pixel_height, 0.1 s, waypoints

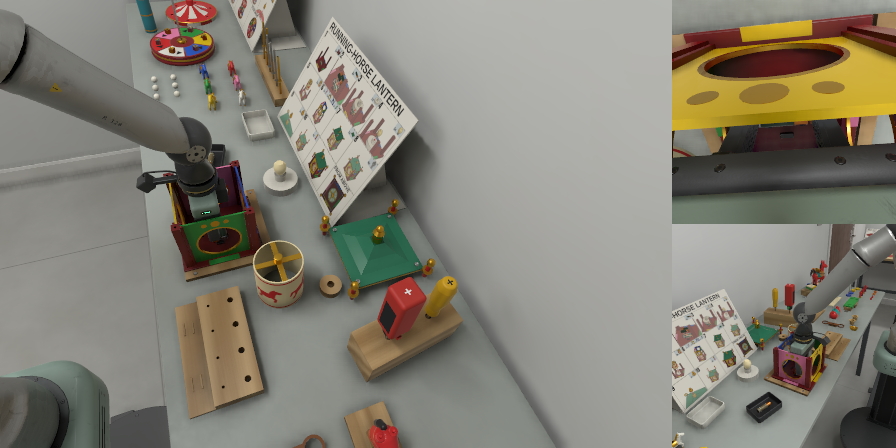R -208 648 486, 0 100 0, -35 0 94, 47. Base. Camera 684, 6 79 61, 100 -8 0

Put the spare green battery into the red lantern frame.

R211224036500500500511 B499500500
